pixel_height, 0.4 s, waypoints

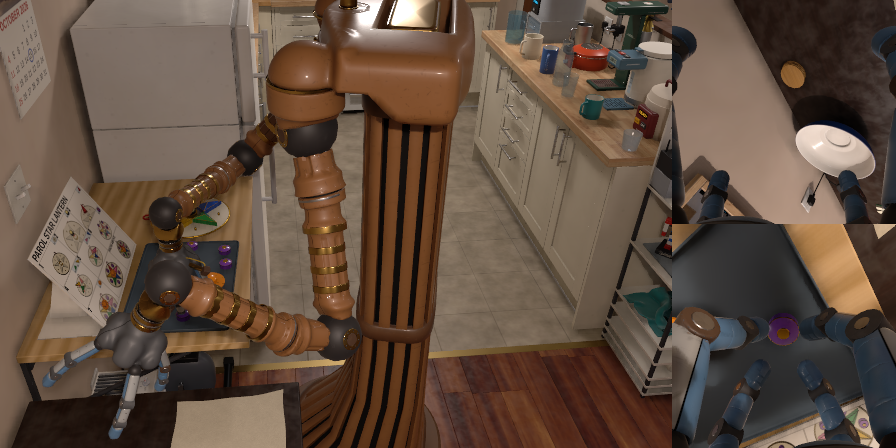R -422 1128 1346, 0 100 0, -97 0 -26, 47, tips 0 -33 179, 33 0 179, 0 34 179, -34 0 179. L -446 946 882, -53 85 -4, 76 50 41, 195, tips 0 110 179, 110 0 179, 0 -110 179, -110 0 179. Base. Camera 1192, 0 55 84, 100 0 0

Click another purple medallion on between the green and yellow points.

R181311025500500500501t500500500i499500500m500500500r500500500 L107381245500500500500r500500500 B500500500
